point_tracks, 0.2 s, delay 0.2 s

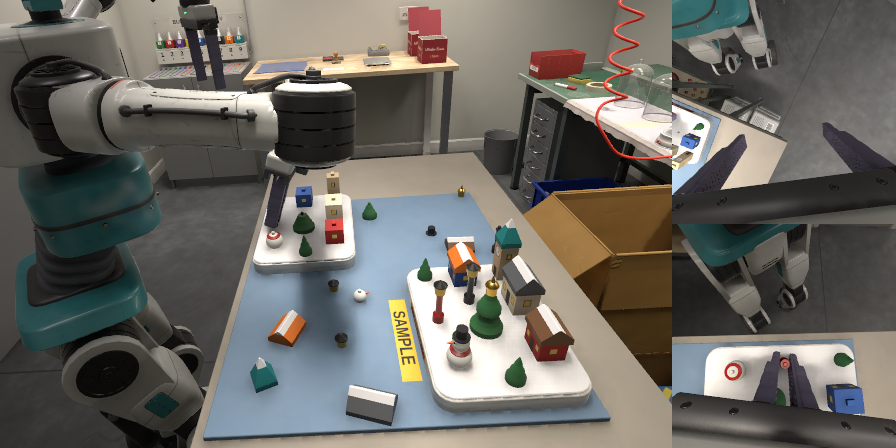R -128 -12 866, -27 80 54, 16 -51 84, 15. L -312 -358 1057, 7 86 51, -55 -39 74, 128. Base. Camera 473, -6 -86 -51
0: (284.0, 165.5, 0.801)
1: (269.6, 221.4, 0.851)
2: (274.5, 212.8, 0.880)
10: (198.2, 25.7, 0.996)
11: (199.8, 74.5, 1.111)
12: (219.7, 83.1, 1.002)
base: (0.000, 0.000, 0.000)

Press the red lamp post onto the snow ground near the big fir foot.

0: (283.6, 165.2, 0.802)
1: (268.5, 223.2, 0.845)
2: (275.5, 211.1, 0.887)
10: (198.7, 25.5, 0.996)
11: (200.2, 74.4, 1.111)
12: (220.2, 83.0, 1.002)
